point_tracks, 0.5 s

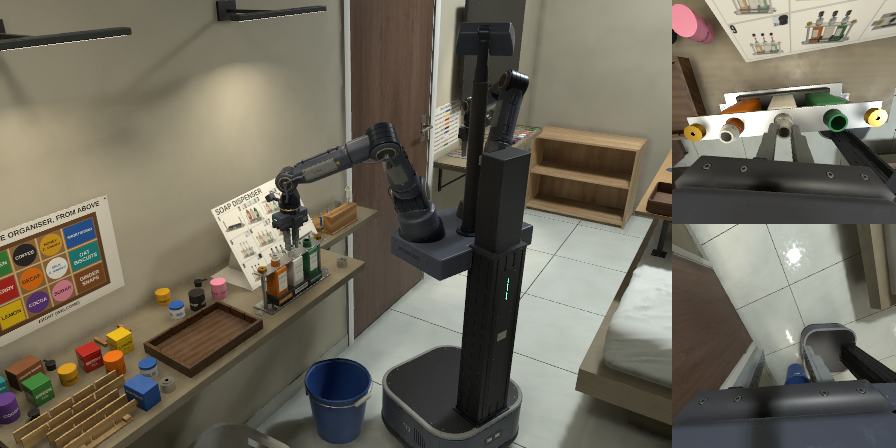R 597 -306 2549, 2 91 41, 59 32 -74, 55. L -142 68 1830, 2 91 41, 72 -30 63, 19. Base. Camera 982, -2 -91 -41
0: (470.6, 128.3, 2.500)
1: (462.1, 152.6, 2.577)
2: (474.9, 156.5, 2.521)
10: (288.8, 209.9, 1.781)
11: (295.5, 242.3, 1.842)
12: (286.1, 246.2, 1.818)
base: (0.000, 0.000, 0.000)

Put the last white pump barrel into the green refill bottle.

0: (470.5, 128.2, 2.500)
1: (462.0, 152.6, 2.577)
2: (474.9, 156.5, 2.521)
10: (288.5, 207.0, 1.776)
11: (296.8, 239.0, 1.842)
12: (284.3, 244.2, 1.810)
